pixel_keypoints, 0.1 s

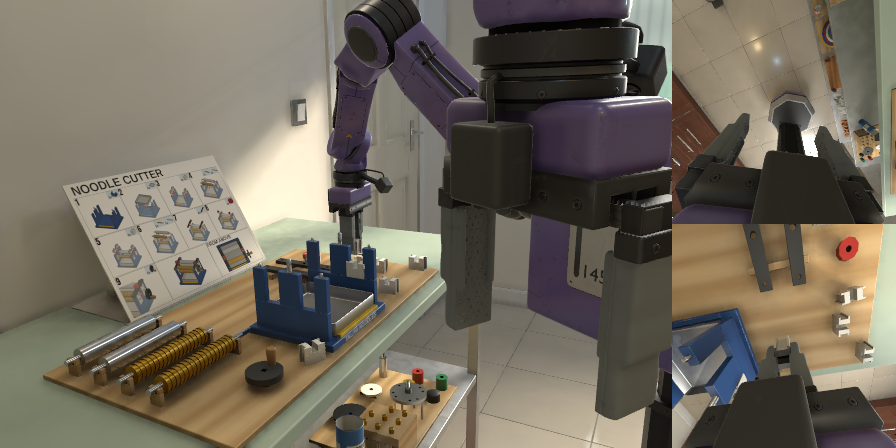R 33 38 1181, 4 96 27, 51 -25 82, 19. L 104 60 294, 4 96 26, -46 -21 86, 94. Base. Camera 456, -4 -96 -26

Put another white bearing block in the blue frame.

R497417451496507459501503446 L710319500 B500500500
